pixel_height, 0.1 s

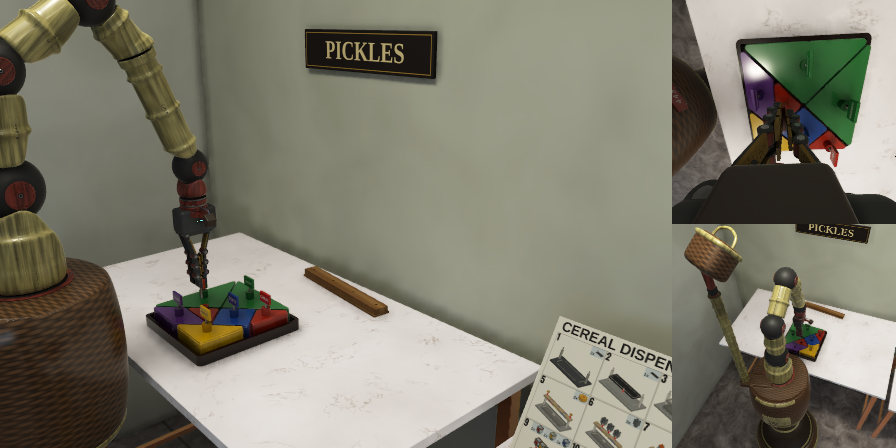R -339 611 1471, 0 100 1, 77 0 64, 5. Base. Camera 757, 0 31 95, 100 1 0

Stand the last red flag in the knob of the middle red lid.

R199278144500500500495 B500500500
